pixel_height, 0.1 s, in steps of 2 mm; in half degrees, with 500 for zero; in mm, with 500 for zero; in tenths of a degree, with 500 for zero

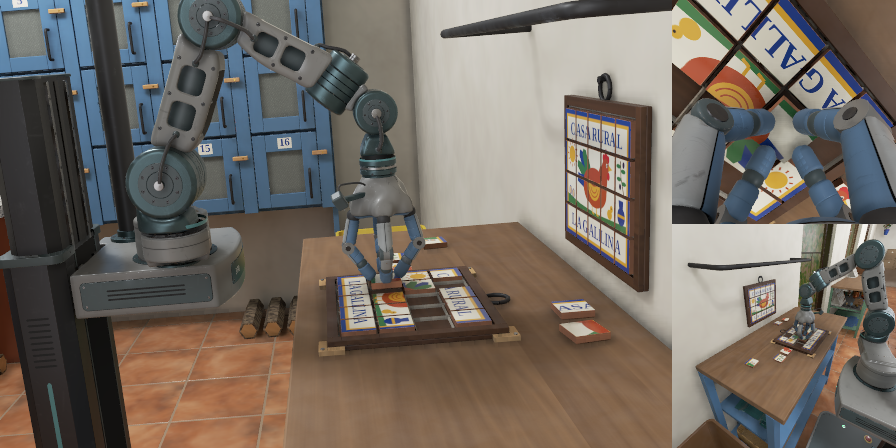R 54 351 1172, 0 100 0, -2 0 100, 30, tips 0 -24 157, 24 0 158, 0 24 157, -24 0 157. Base. Camera 1224, -2 22 97, 100 8 0

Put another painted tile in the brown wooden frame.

R384269435500500500485t500512495i481500492m500482492r518500492 B500500500
